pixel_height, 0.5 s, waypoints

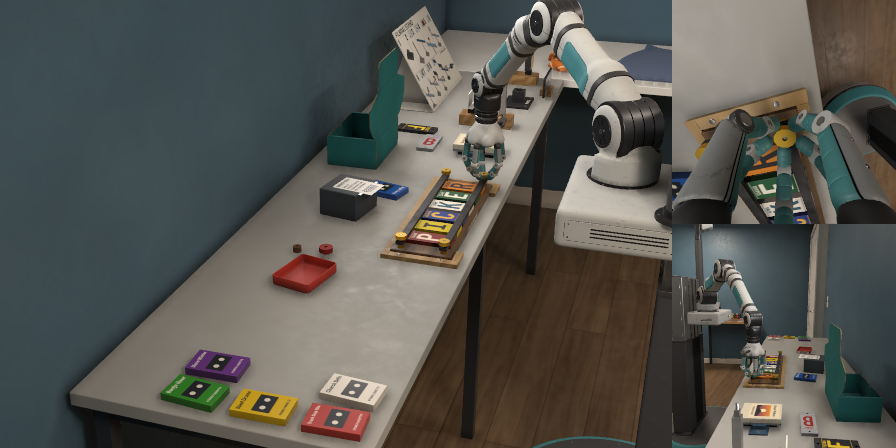R 395 1022 2551, 0 100 0, 1 0 -100, 28, tips 0 -22 146, 21 -7 146, 13 18 146, -12 17 147, -21 -7 146. Base. Camera 1078, 0 42 91, 100 1 0

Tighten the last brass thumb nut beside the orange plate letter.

R483171056500530500480t500506498i494502498m496494498r505493497l507502498
